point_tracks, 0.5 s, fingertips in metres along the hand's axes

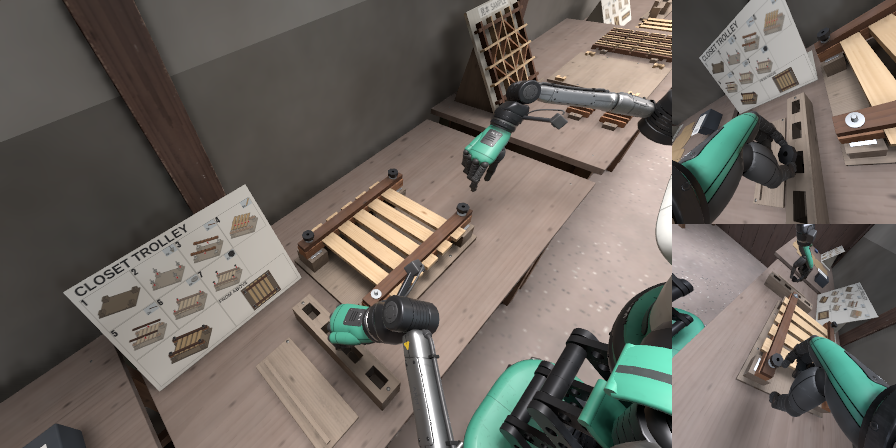R 375 -109 831, 10 67 73, -78 51 -36, 26, tips 15 18 124, 15 75 125, 7 44 74, -10 41 66, -21 39 60. L 37 227 650, 9 67 73, 90 25 -34, 13, tips 15 -27 124, 15 -67 125, 6 -45 63, -10 -43 56, -22 -42 51. Base. Camera 758, -10 -67 -73
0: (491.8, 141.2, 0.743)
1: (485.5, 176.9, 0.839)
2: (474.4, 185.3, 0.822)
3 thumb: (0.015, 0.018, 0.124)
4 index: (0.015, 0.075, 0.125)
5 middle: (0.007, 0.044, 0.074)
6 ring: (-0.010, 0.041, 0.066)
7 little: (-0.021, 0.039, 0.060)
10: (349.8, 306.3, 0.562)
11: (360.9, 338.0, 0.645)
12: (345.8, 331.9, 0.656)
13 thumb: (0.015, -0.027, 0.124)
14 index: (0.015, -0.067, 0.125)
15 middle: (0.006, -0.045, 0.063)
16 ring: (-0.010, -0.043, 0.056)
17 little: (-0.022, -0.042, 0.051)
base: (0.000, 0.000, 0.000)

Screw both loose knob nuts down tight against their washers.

0: (475.0, 159.9, 0.738)
1: (468.4, 192.8, 0.837)
2: (461.2, 203.5, 0.814)
4 index: (0.015, 0.076, 0.125)
10: (369.0, 257.3, 0.590)
11: (375.1, 290.6, 0.677)
12: (365.7, 292.4, 0.677)
13 thumb: (0.016, -0.041, 0.120)
14 index: (0.017, -0.053, 0.121)
17 little: (-0.021, -0.041, 0.051)
